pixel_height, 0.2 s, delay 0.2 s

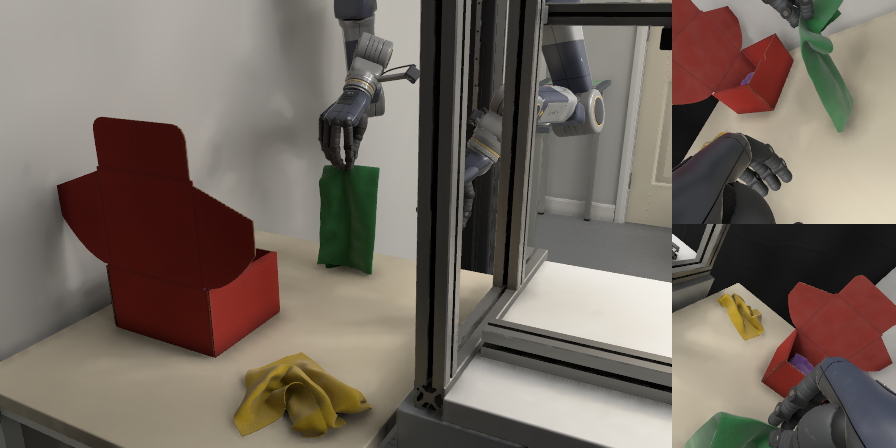R 15 329 1253, -6 99 -12, -49 -13 -86, 0, tips 12 36 125, 21 51 126, 3 51 127, -12 47 122, -27 49 110. L 188 417 1150, 0 100 0, 98 0 21, 40, tips 15 -19 124, 21 -74 125, 4 -74 126, -12 -75 122, -28 -76 109. Base. Camera 549, -1 34 94, 100 3 0

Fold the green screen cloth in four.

R347162218500502501500t503514496i500492497m501495498r500500500l500500500 L445222131500500500499t500500500i500501500m500501500r500501500l500500500 B500500500
